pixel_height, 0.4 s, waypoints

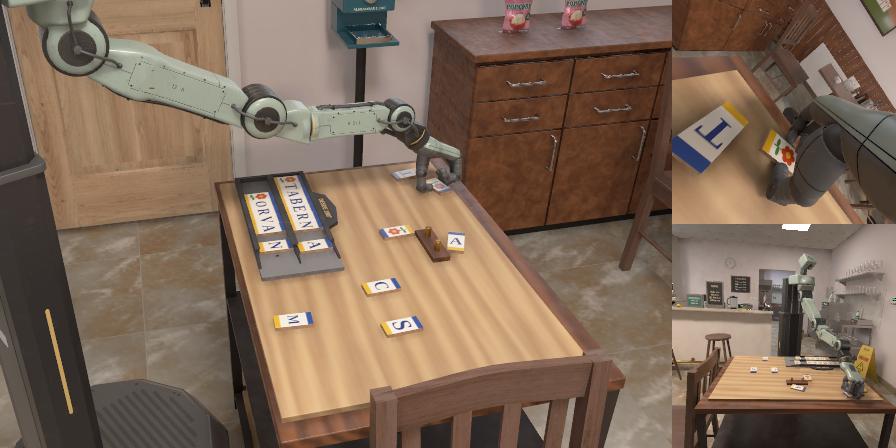R 278 932 1697, 12 98 -13, 87 -4 49, 20, tips 22 28 128, 23 81 130, 8 53 89, -14 48 80. Base. Camera 944, 1 52 85, 100 -1 0

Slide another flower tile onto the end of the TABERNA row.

R438187018500500501483t501508499i501492498m500500493r500500494 B500500500
